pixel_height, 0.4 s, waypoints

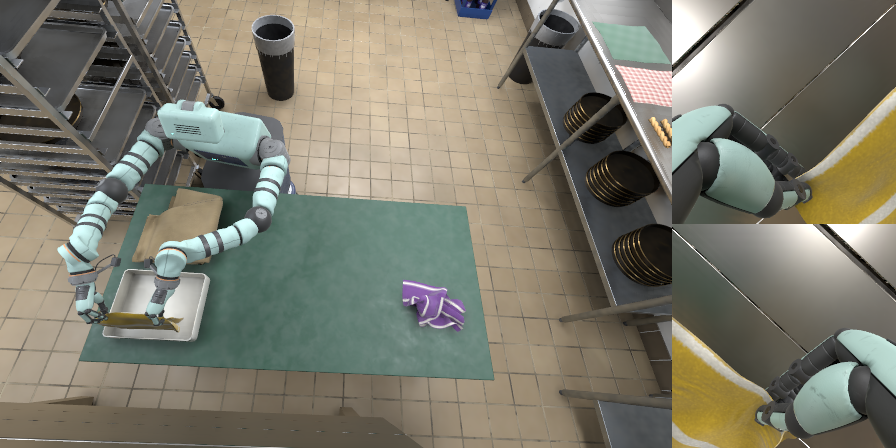R -625 959 132, 15 91 -40, 5 -41 -91, 0, tips 14 30 105, 19 42 106, 4 43 106. L -464 960 128, -17 91 -38, 11 41 91, 0, tips 14 -30 105, 18 -42 105, 2 -41 105. Base. Camera 1147, 6 90 43, 100 -7 0

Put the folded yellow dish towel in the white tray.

R108321154504500500499t501523491i497485493m500494497 L162323154504500500500t502479491i498515493m501505497 B500500500
